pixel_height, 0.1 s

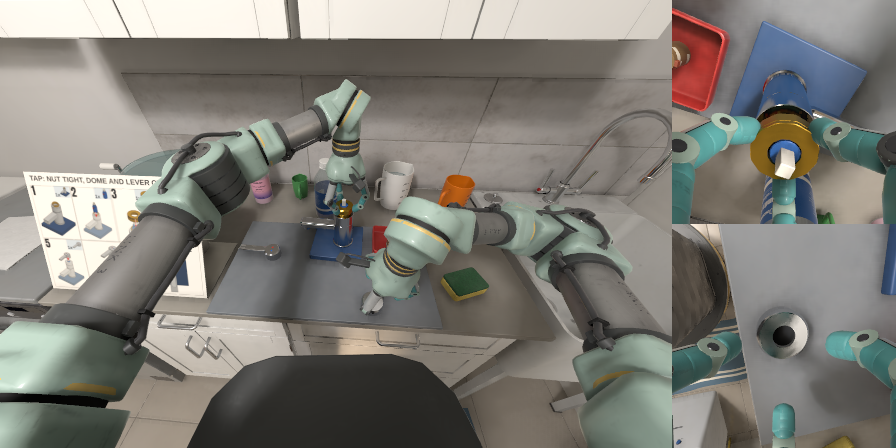R 93 435 259, -8 98 20, 64 -11 76, 67, tips 0 -42 146, 36 20 147, -36 20 147. L 22 364 471, 0 100 0, -69 0 -72, 40, tips 0 28 145, 24 -13 146, -25 -14 146. Base. Head -1 42. Camera 530, 0 67 74, 100 0 0

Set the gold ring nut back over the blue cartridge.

R378291095500500500501t500500500i500500500m500500500 L343204164500481500485t499469483i466520477m535525474 B500500500
